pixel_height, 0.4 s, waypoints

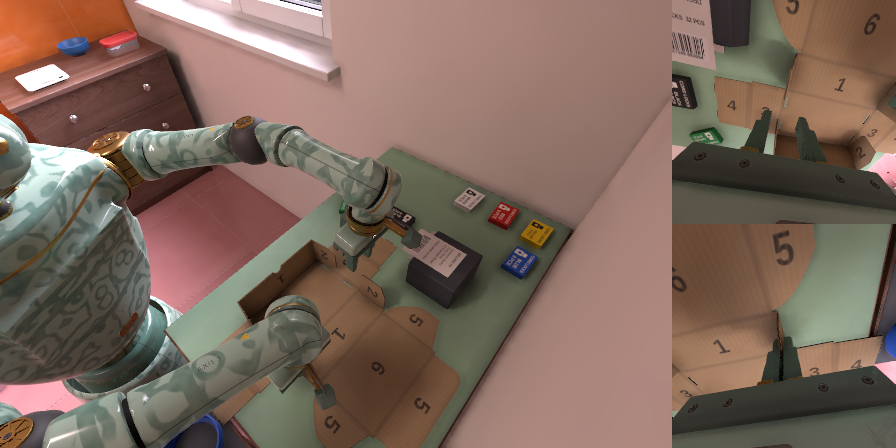R -104 646 218, -10 99 10, -68 1 -74, 2. L 14 564 402, -9 99 8, -68 0 -73, 35. Base. Camera 686, -4 75 66, 100 6 0

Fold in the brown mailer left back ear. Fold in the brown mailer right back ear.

R297364043490500489498 L358257121500500500500 B500500500
